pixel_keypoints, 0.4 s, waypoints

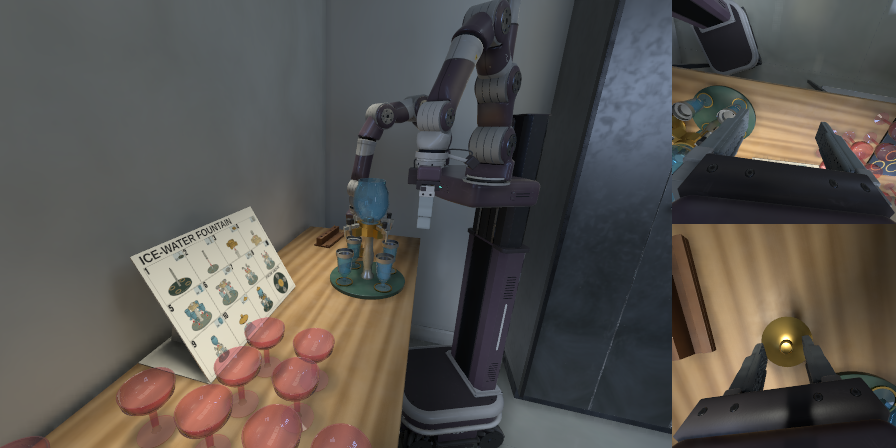R 100 57 1254, 8 85 52, 93 13 -36, 50. L 211 -16 716, -2 95 30, -31 28 -91, 94. Base. Camera 507, 1 -95 -30

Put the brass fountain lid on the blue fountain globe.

R522494507515528506531532507 L593412500 B500500500
